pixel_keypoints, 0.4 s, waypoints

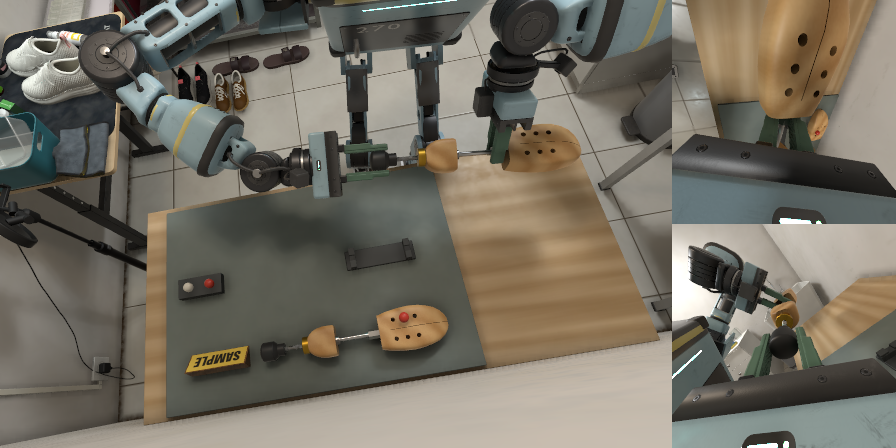R 79 -110 682, 99 -7 -9, 8 99 11, 33. L 269 -122 666, 11 71 69, -1 70 -71, 15. Base. Camera 787, -10 -35 -93

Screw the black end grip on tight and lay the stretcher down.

R476413500544398493544409508 L671289498659395506655386490 B500500500
